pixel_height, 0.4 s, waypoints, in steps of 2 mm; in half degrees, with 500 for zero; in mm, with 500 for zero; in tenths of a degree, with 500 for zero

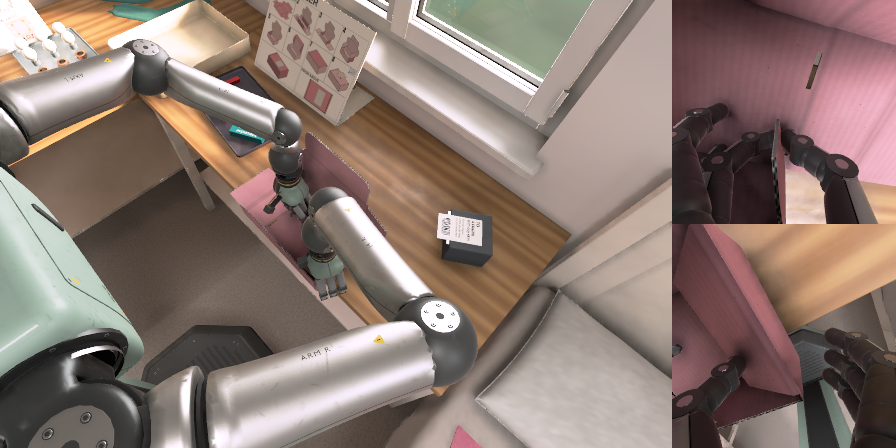R -3 849 337, 2 100 5, 34 4 -94, 78, tips 0 -47 145, 23 48 146, 0 48 147, -23 47 147. L -95 896 545, 0 100 1, -79 -1 61, 0, tips 0 4 143, 23 -61 146, 0 -11 142, -23 -65 146. Base. Camera 1696, 3 87 49, 100 -3 0

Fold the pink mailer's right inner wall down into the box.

R329272411493470495501t500498500i500500500m500500500r500500500 L291212390504500503500t500486493i500505502m500522490r500500500 B500500500
